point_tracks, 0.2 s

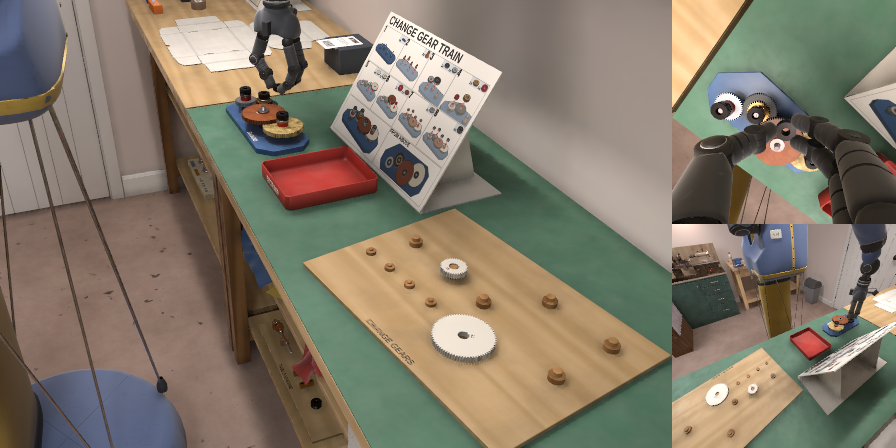R -136 -331 1625, -3 84 54, 88 27 -38, 17, tips 0 -21 176, 15 18 177, -15 19 177. Base. Camera 1571, 1 -84 -54
0: (275.9, 30.1, 1.560)
1: (270.2, 79.4, 1.632)
2: (283.7, 82.5, 1.618)
3: (0.000, -0.021, 0.176)
4: (0.015, 0.018, 0.177)
5: (-0.015, 0.019, 0.177)
base: (0.000, 0.000, 0.000)

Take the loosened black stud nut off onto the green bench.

0: (284.3, 26.2, 1.584)
1: (282.6, 75.2, 1.656)
2: (288.1, 77.9, 1.642)
3: (0.000, -0.011, 0.173)
4: (0.015, 0.012, 0.175)
5: (-0.015, 0.013, 0.175)
